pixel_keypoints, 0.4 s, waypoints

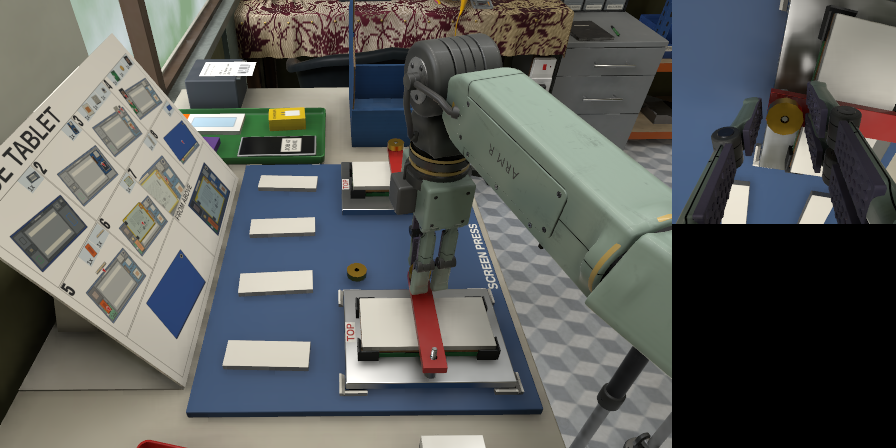R 108 52 614, 1 77 64, 20 62 -76, 34. Camera 1333, -1 -77 -64

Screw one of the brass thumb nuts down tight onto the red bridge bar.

R595442503563552483605568524
